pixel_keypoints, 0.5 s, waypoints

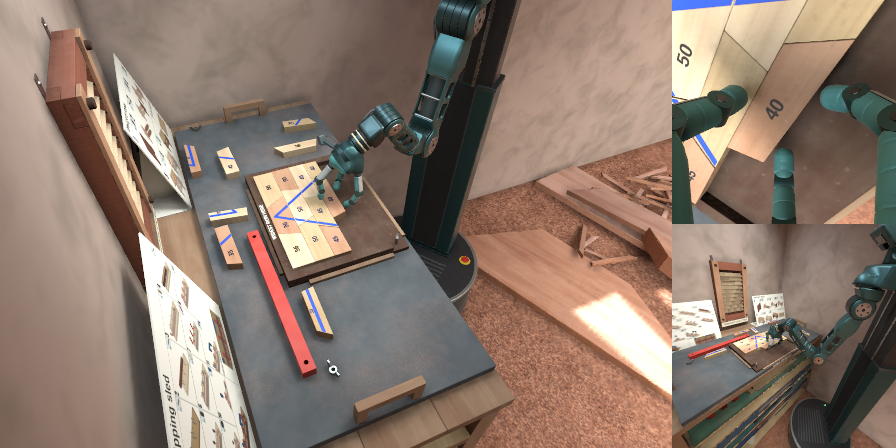R -2 -81 1186, -28 74 61, 88 -6 47, 65, tips 0 -41 153, 35 20 153, -35 20 153. Base. Camera 872, 1 -69 -72

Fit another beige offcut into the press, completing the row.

R493385473476450482511449453t500497500i503501500m497502500 B500500500
